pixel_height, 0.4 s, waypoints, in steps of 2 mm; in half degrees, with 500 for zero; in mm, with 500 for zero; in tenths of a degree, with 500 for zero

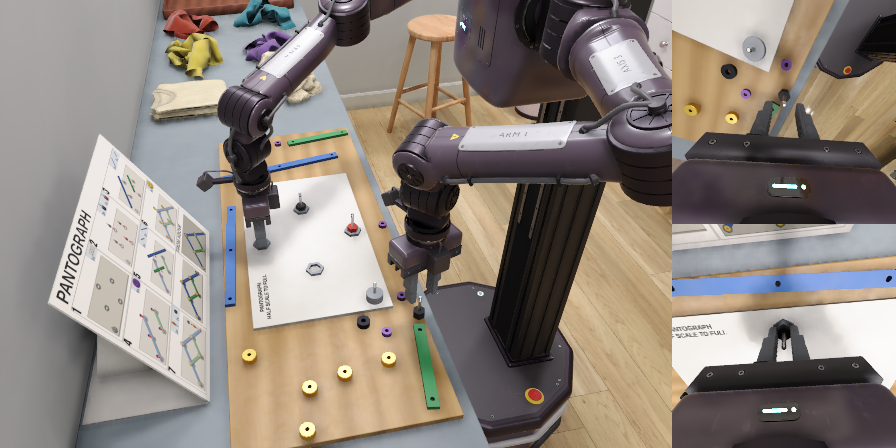R -174 722 846, 0 100 0, -18 0 98, 18. L 121 683 653, 0 100 0, 87 0 49, 33. Base. Camera 1541, -2 63 77, 100 3 0

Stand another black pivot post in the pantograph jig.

R260237409500500500482 L419299416500453500500 B500500500
